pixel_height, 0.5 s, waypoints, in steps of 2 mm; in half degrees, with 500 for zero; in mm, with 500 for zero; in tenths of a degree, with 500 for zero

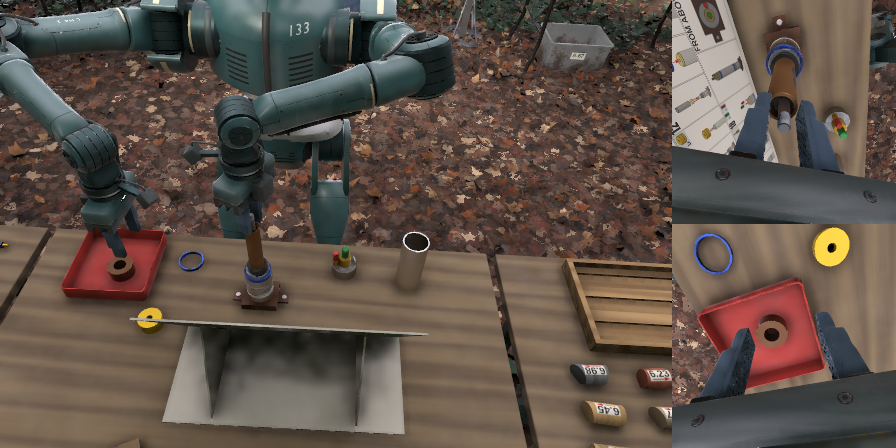R -362 705 613, 1 100 -1, -12 0 -99, 55. L -125 639 602, 1 100 0, 46 0 89, 23. Base. Camera 1633, 3 73 69, 100 -4 0

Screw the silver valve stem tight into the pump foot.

R126237464 L250220497500500500477 B500500500
